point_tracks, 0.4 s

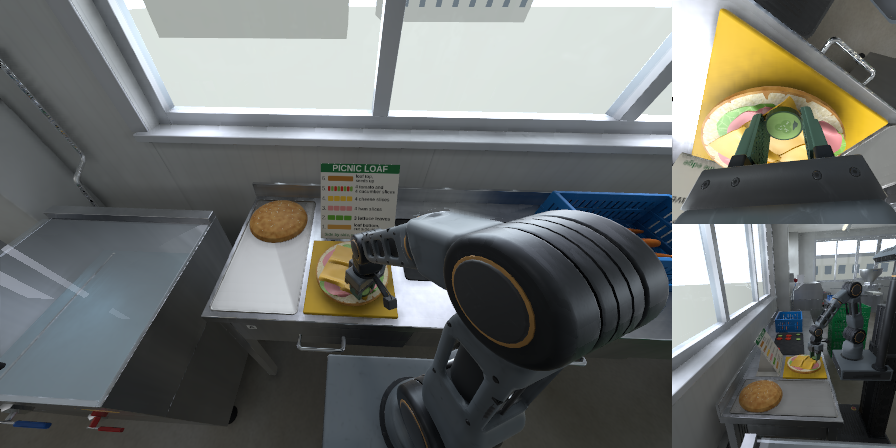R 75 180 639, 0 69 72, -78 45 -44, 40. Base. Camera 648, 0 -70 -72
0: (365.9, 262.5, 0.553)
1: (369.1, 280.6, 0.653)
2: (353.6, 292.9, 0.626)
base: (0.000, 0.000, 0.000)

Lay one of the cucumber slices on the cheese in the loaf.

0: (366.0, 262.6, 0.553)
1: (370.5, 279.6, 0.655)
2: (352.2, 294.1, 0.624)
